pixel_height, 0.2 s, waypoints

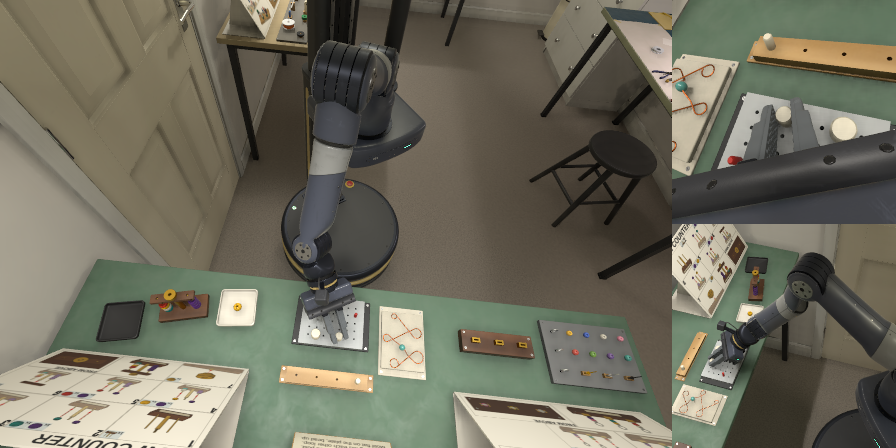R 49 767 173, 30 65 -70, -92 0 -39, 17. Camera 802, 5 85 53, 100 -6 0

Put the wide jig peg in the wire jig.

R338334035500500500483
